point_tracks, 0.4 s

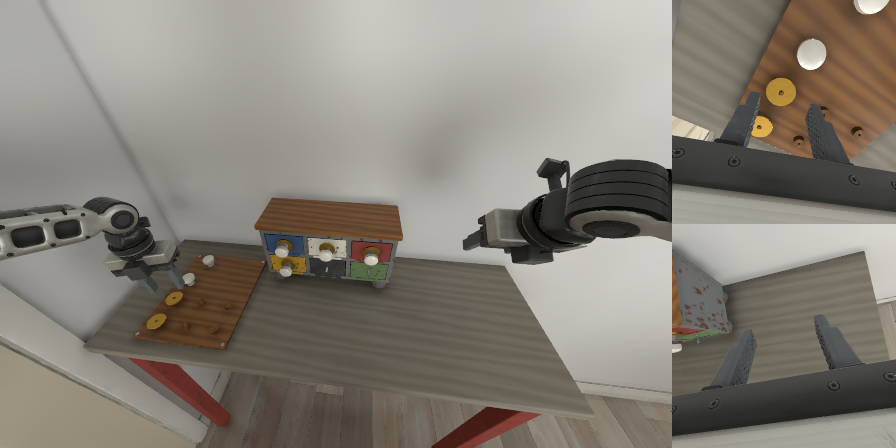R 282 40 420, 7 30 95, 99 7 -9, 62. L -407 146 548, 1 77 63, 98 -13 15, 50. Base. Camera 526, 0 -79 -62
0: (539.7, 225.5, 0.306)
1: (464.9, 242.9, 0.423)
2: (512.3, 246.3, 0.416)
10: (137.4, 248.9, 0.472)
11: (180.9, 281.5, 0.553)
12: (149.3, 286.5, 0.543)
base: (0.000, 0.000, 0.000)

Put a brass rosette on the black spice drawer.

0: (539.9, 225.5, 0.305)
1: (465.0, 242.9, 0.423)
2: (512.4, 246.3, 0.416)
10: (138.0, 249.4, 0.477)
11: (180.4, 282.4, 0.557)
12: (148.5, 287.7, 0.545)
